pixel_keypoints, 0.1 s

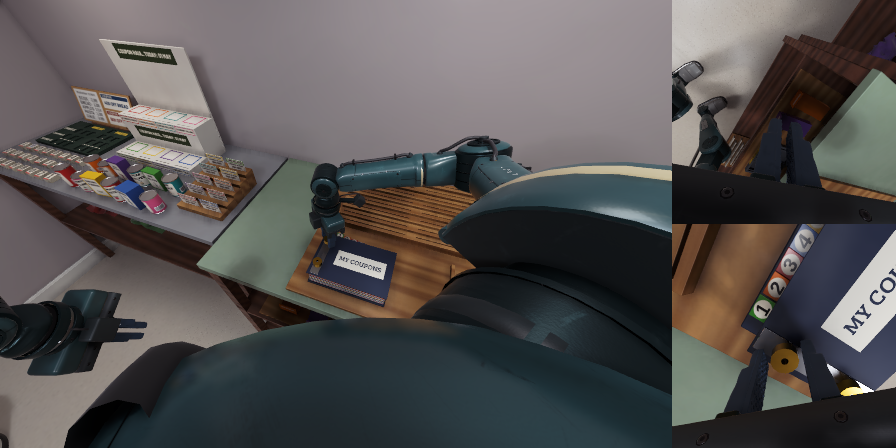R -22 42 667, 0 66 75, 44 68 -59, 34. L -378 201 432, 9 43 90, 0 -90 43, 7. Base. Head -35 49. Camera 609, 0 -66 -75

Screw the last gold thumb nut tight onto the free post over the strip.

R490476499484513491498526507 L226655499303643502296672497 B500500500
